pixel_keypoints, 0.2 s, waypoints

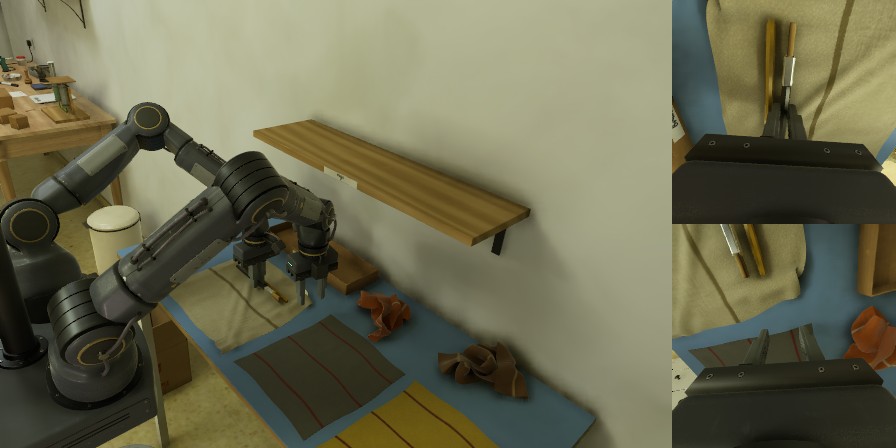R -59 171 1175, -6 88 48, 85 -21 48, 43. L -206 149 1294, -6 88 47, -75 27 -60, 11. Base. Camera 784, 6 -88 -48

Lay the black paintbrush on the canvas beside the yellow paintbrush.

R476542500 L420529503415591500428583505 B501500500
